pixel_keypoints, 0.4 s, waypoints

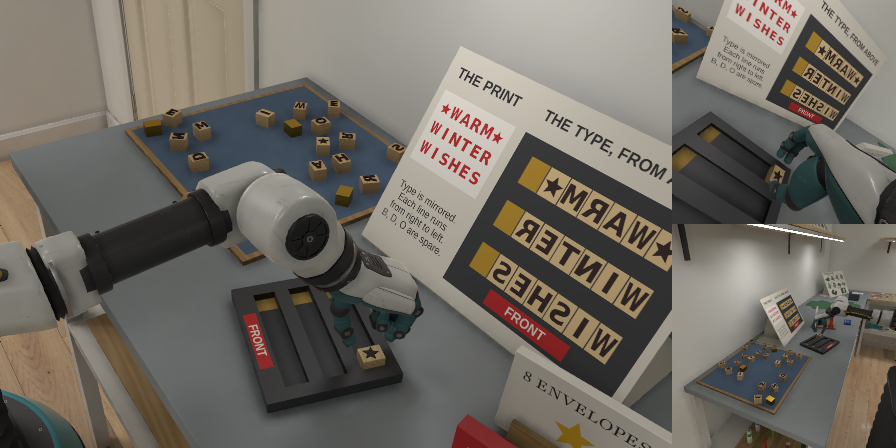R 39 123 799, -5 78 62, 93 -18 31, 32, tips 15 23 124, 24 71 125, 7 70 125, -10 42 57, -22 41 52. Base. Camera 635, 6 -80 -60

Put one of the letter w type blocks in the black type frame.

R515435586492570567523540586t500499500i500500500m500501500r500498509l500499505 B500500500
